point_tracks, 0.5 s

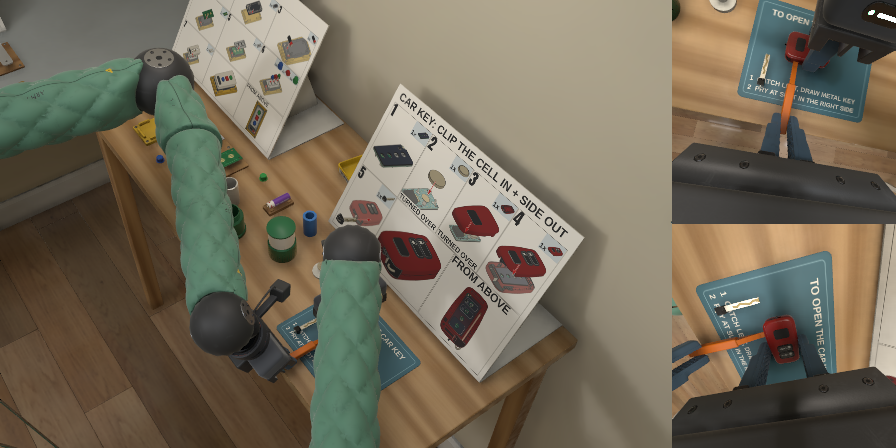R 22 180 1285, -1 65 76, 81 -44 38, 39. L -82 215 1248, 36 37 86, 59 62 -52, 11. Base. Camera 1116, 1 -65 -76
0: (349.6, 289.4, 1.194)
1: (333.7, 340.8, 1.274)
2: (362.4, 323.1, 1.296)
10: (250.1, 338.4, 1.146)
11: (289.3, 363.5, 1.240)
12: (278.7, 349.9, 1.256)
base: (0.000, 0.000, 0.000)

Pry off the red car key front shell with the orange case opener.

0: (349.4, 290.0, 1.195)
1: (335.3, 340.2, 1.276)
2: (360.2, 324.8, 1.296)
10: (252.1, 337.7, 1.148)
11: (290.9, 361.7, 1.244)
12: (281.5, 349.7, 1.258)
